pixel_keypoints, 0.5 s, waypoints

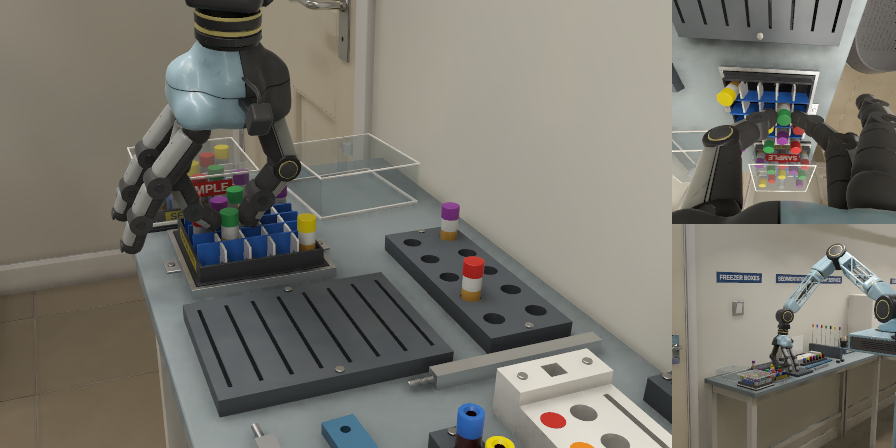R -108 -15 772, -7 85 52, -94 13 -33, 15, tips 0 -20 175, 30 101 174, 0 18 177, -30 102 173. Camera 370, 1 -91 -41

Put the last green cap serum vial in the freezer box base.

R393318501408479500378485502t500499500i500500500m500500500r500500500
